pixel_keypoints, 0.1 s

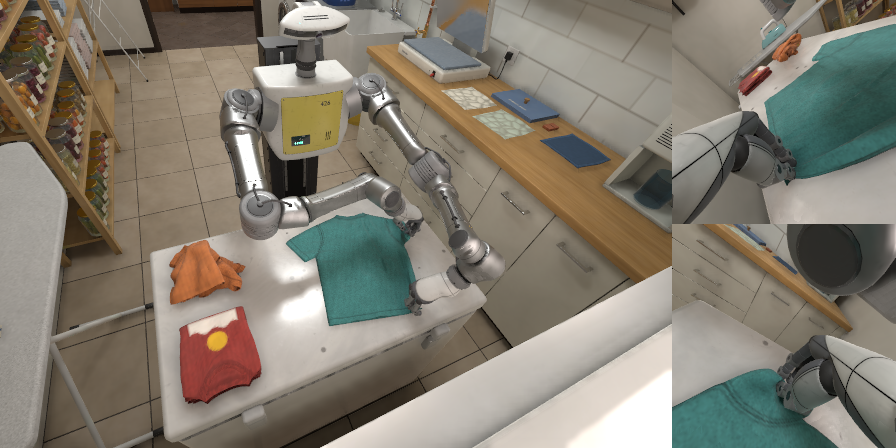R 227 21 1079, -4 66 75, 97 -16 19, 0, tips 20 54 129, 26 63 135, 6 58 134, -11 56 132. L 225 226 901, -10 66 74, 97 -11 24, 0, tips 17 -42 135, 26 -54 136, 9 -56 136, -11 -51 132. Base. Camera 829, 9 -66 -74

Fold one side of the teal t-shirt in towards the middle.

R571467491562506492567504491t503526483i495475488m499489495r500501500 L589583495580615496574617496t507451471i492526486m496516491r500500500 B500500500
